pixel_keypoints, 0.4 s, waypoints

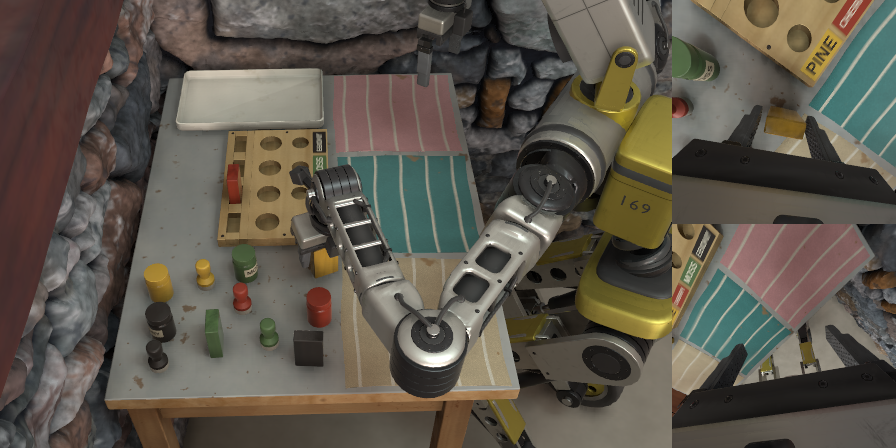R 187 -293 1363, 0 68 74, 55 -62 57, 110. L -20 49 1254, -10 48 87, 92 -29 26, 59. Base. Camera 1004, 0 -68 -74

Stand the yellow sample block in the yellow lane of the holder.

R608170500584285500618231500 L494494503501538500473552506 B500500500
